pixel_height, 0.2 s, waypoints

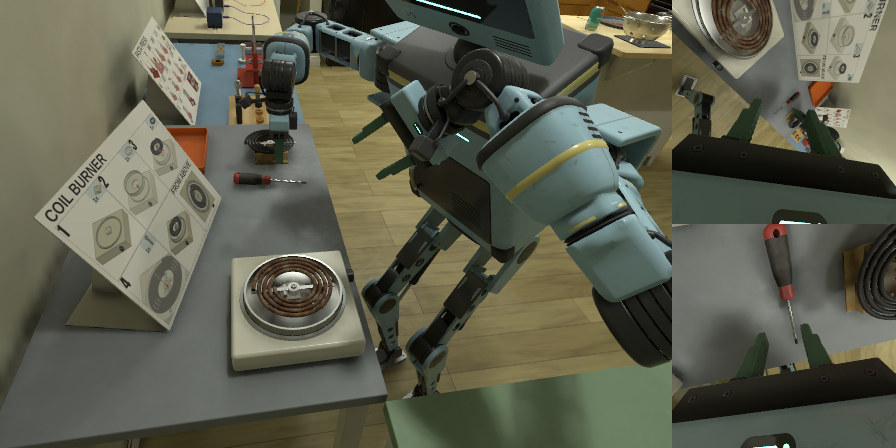R -105 575 966, 0 100 -1, -10 1 100, 44. L 85 331 573, -56 74 36, -63 -67 40, 57. Base. Camera 681, 5 64 77, 100 -8 0

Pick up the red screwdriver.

R270160077500501500500 L372154349 B500500500
